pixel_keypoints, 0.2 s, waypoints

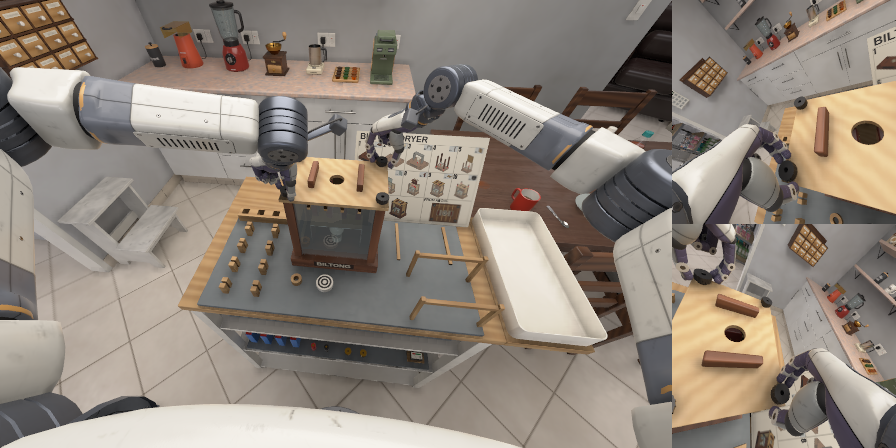R 119 -164 640, 1 65 76, -77 -49 42, 34, tips 15 22 124, 24 71 125, 6 71 125, -10 40 66, -22 39 60. L -112 -79 566, 1 64 77, 50 66 -56, 34, tips 15 -22 124, 23 -71 125, 6 -71 125, -10 -40 66, -21 -39 60. Base. Head 6 50. Camera 693, 0 -65 -76

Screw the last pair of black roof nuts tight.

R551334501556406510532400492t500499500i500500500m500500500r500500500l500500499 L441376503459455508440439495t500500500i500500500m500500500r500500500l501500499 B500500500
